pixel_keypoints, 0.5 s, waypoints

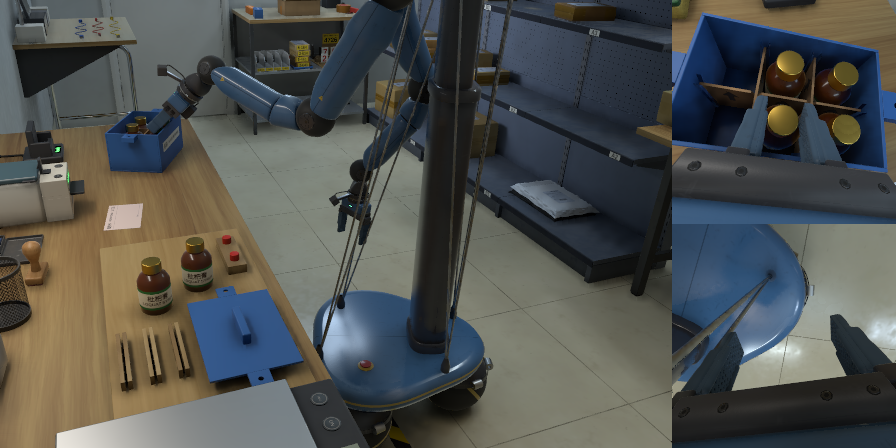R 52 34 2019, -12 90 42, -65 -39 65, 94. L -489 -270 1657, -75 58 33, 5 -45 89, 36. Base. Camera 1465, 2 -89 -45

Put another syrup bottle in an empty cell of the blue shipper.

R520464500526524500504504500 L349286487322325487316333487 B501501500
